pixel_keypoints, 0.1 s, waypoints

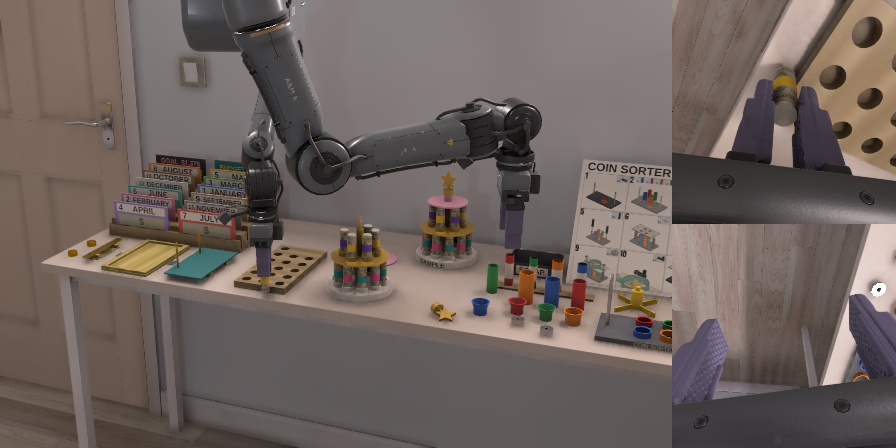R 318 15 1607, 1 95 32, 9 -32 94, 94. L -166 106 2041, 1 95 32, 5 -32 95, 19. Base. Camera 824, -1 -95 -32

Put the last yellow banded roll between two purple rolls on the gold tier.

R676416500 L427483498429553497428560500 B500500500
